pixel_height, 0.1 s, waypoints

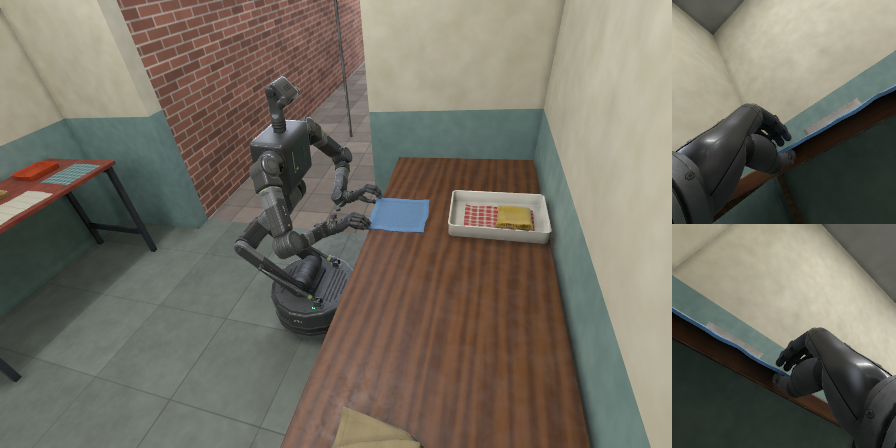R 11 979 1333, 91 34 -25, 32 -94 -10, 11, tips 15 33 124, 21 58 126, 4 59 125, -13 59 122, -27 61 110. L 79 978 1543, 87 35 -34, -33 94 11, 14, tips 16 -32 124, 21 -62 125, 4 -60 125, -12 -59 122, -28 -61 110. Base. Camera 986, -8 58 81, 99 13 0

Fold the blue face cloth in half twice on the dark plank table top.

R366225005501500501489t500505500i500493500m500494500r500493500l500493499 L377198006500500501490t499495500i500506500m500507500r500506500l500507500 B500500500
